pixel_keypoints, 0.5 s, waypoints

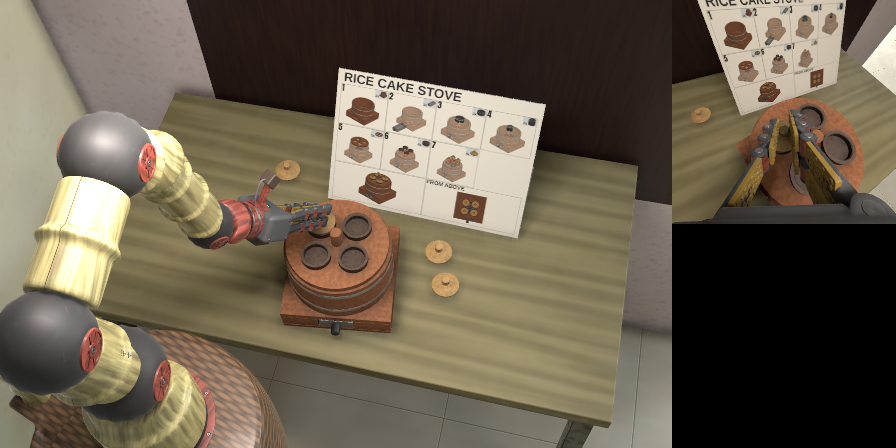R -37 -22 1642, 62 -8 78, 72 45 -53, 15. Base. Camera 2368, -8 -53 -85

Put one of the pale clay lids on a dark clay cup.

R437489501470474503488491499 B500500500
